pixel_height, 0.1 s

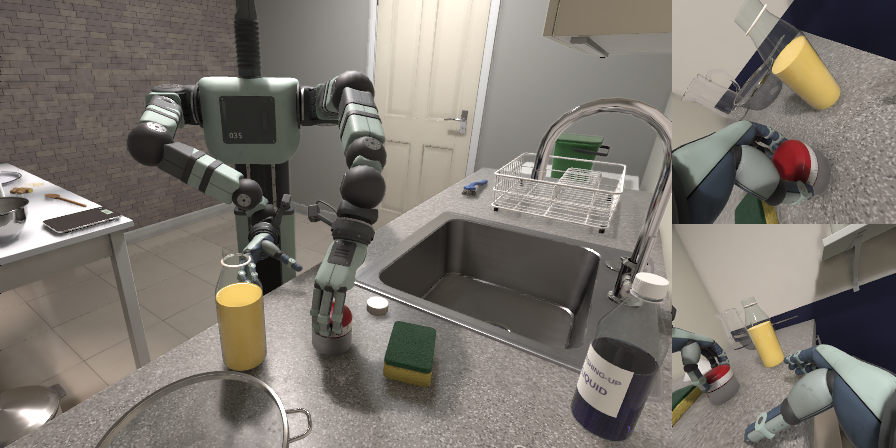R -106 350 611, 65 31 -69, -71 -7 -70, 81, tips 13 -11 103, 17 89 104, 3 90 106, -10 90 102. L -3 343 479, 0 100 0, 36 0 93, 56, tips 13 -5 105, 18 -73 105, 4 -74 105, -11 -67 102. Camera 395, 1 37 93, 100 -1 0

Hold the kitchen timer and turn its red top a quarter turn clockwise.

R275274045t500500500i500500500m500500500r500500500 L330315050500499500501t500500500i500499500m500499500r500499500
